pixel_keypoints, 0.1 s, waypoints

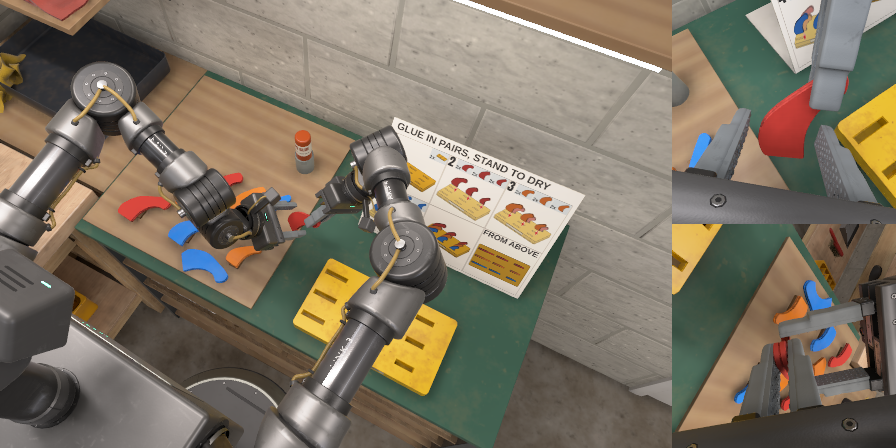R -49 -5 1052, -68 48 55, -62 3 -79, 9. L -90 -9 1073, 62 -4 78, 32 92 -21, 55. Base. Camera 1116, 1 -44 -90

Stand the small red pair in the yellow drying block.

R515452500480495498473495503 L410495486457516488447469488 B500500499
